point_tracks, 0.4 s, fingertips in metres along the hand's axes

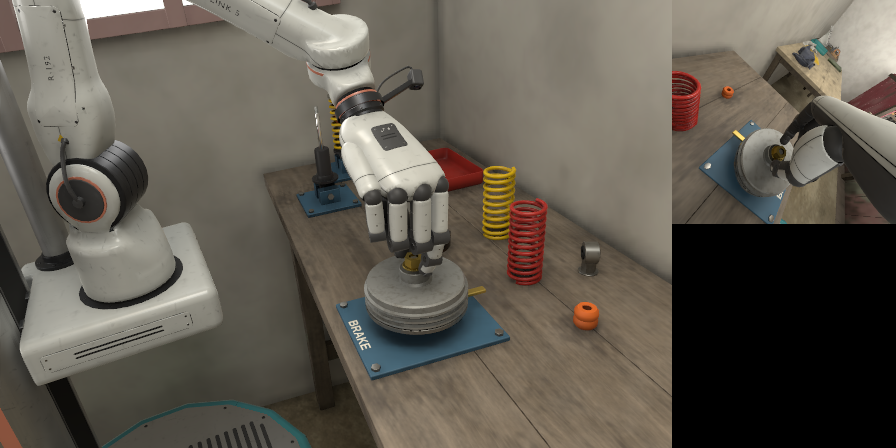R 105 40 720, 11 90 43, 43 35 -83, 19, tips 21 38 177, 22 96 178, 9 61 105, -14 57 94, -31 56 84. Base. Camera 497, -11 -88 -46
0: (408.5, 169.5, 0.668)
1: (404.8, 246.9, 0.736)
2: (420.6, 258.4, 0.704)
3 thumb: (0.021, 0.038, 0.177)
4 index: (0.022, 0.096, 0.178)
5 middle: (0.009, 0.061, 0.105)
6 ring: (-0.014, 0.057, 0.094)
7 little: (-0.031, 0.056, 0.084)
base: (0.000, 0.000, 0.000)

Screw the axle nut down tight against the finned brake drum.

0: (404.3, 169.1, 0.668)
1: (399.2, 248.5, 0.732)
2: (423.8, 254.7, 0.708)
4 index: (0.021, 0.095, 0.178)
5 middle: (0.009, 0.062, 0.106)
7 little: (-0.030, 0.056, 0.084)
